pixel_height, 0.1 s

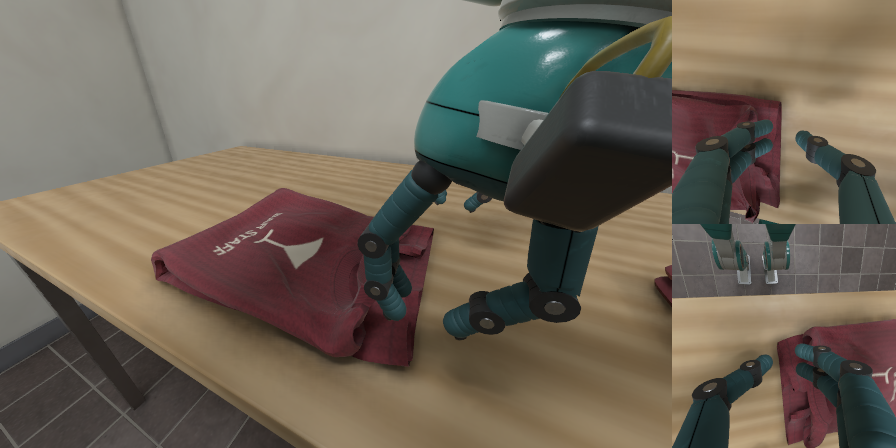R 64 126 119, -16 98 7, -89 -18 42, 24, tips 0 -21 146, 12 20 147, -12 20 147. L 173 128 320, -16 99 6, 89 17 -43, 24, tips 0 21 146, 12 -20 147, -12 -20 147. Base. Head 26 29. Camera 217, 0 48 88, 100 0 0

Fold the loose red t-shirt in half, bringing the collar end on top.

R420279107497500494501t500499500i500501500m500501500 L452183105497500495501t500500500i500499500m500500499 B500500500
